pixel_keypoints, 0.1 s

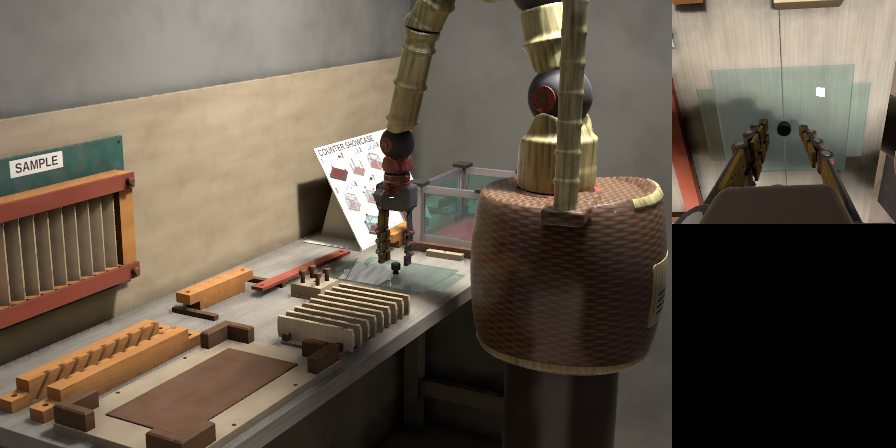R 146 76 2350, 0 97 25, 86 13 -49, 50. Base. Camera 1556, -1 -97 -25

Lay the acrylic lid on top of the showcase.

R559484502546552502571558502 B500500500
